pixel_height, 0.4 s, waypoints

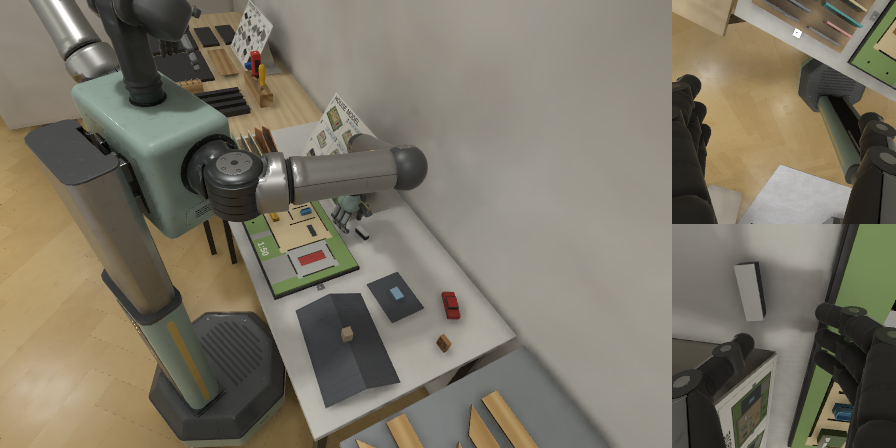R 116 950 893, 4 100 3, -80 5 -60, 52, tips 0 -35 145, 23 34 146, 0 34 147, -23 34 147. L -447 569 1204, 0 100 0, 74 0 -67, 126, tips 0 76 145, 23 -74 147, 0 -74 147, -23 -74 147. Base. Camera 995, 5 73 68, 100 -7 0

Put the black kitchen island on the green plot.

R363224032500500499501i500500500m500500500r500500500 L182058426500500500500 B500500500
